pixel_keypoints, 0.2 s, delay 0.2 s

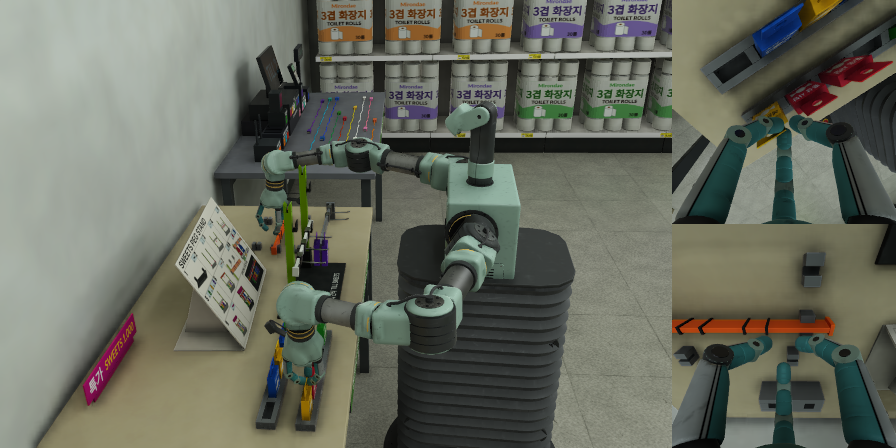R -213 13 2224, -7 89 45, -59 33 -74, 32, tips 0 -24 147, 20 12 147, -21 12 146. L -65 345 1466, 5 79 62, 10 -62 78, 6, tips 0 16 147, 8 -4 147, -7 -4 147. Base. Camera 1052, -3 -90 -44

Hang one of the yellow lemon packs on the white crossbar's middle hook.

R438457500443500502431509498t500500500i500500500m500500500 L462660492467710491465719494i494499498m500498499 B500500500
